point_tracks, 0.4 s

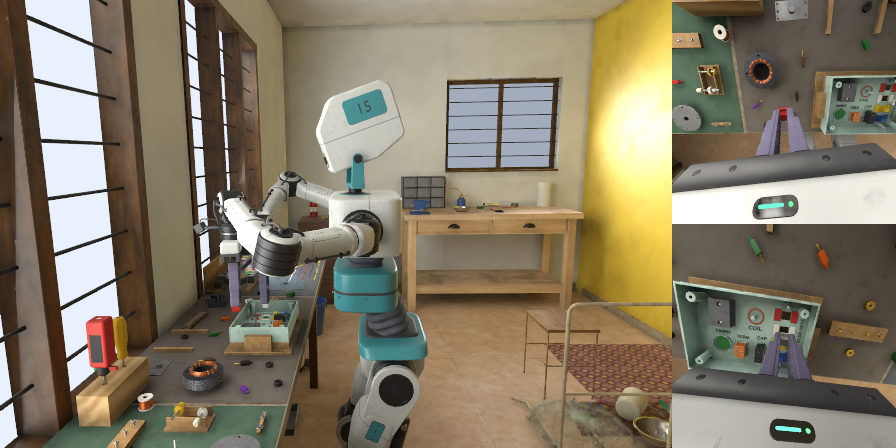R -240 255 1501, 2 99 16, 3 -16 99, 13. L -263 200 1167, 2 99 15, -10 -15 98, 13. Base. Camera 576, -2 -99 -15
0: (262.3, 263.8, 1.482)
1: (263.1, 299.9, 1.485)
2: (265.0, 296.8, 1.517)
10: (232.7, 254.6, 1.149)
11: (235.8, 297.3, 1.183)
12: (234.3, 301.3, 1.151)
base: (0.000, 0.000, 0.000)

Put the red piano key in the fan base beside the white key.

0: (262.9, 272.9, 1.488)
1: (263.9, 308.3, 1.496)
2: (265.0, 306.4, 1.516)
10: (232.7, 254.6, 1.149)
11: (235.5, 298.1, 1.177)
12: (234.6, 300.5, 1.157)
